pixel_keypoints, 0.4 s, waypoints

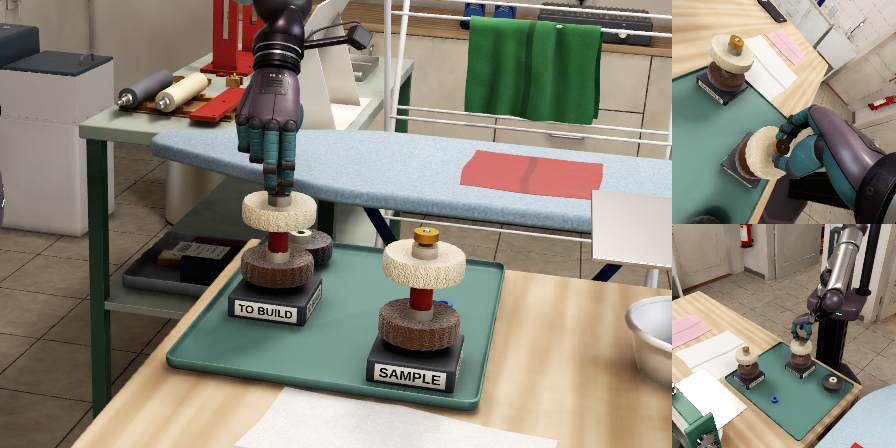R -68 -54 1384, -5 94 33, -5 33 -94, 20, tips 15 28 124, 24 62 125, 5 63 125, -10 43 56, -22 42 51. Camera 587, 5 -94 -33

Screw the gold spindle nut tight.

R449292502442425504449441499t500495500i500505500m500504500r500500500l501499501
